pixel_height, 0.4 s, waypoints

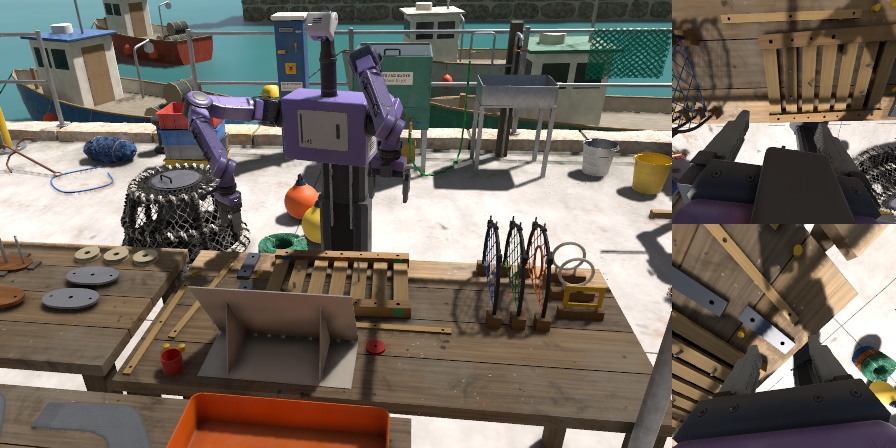R -388 864 1670, 0 100 0, -70 -1 71, 66. L 143 686 1492, 0 100 0, -94 0 34, 94. Base. Camera 1033, -1 46 89, 100 2 0

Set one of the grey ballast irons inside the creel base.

R242241104499442500500 L388195347
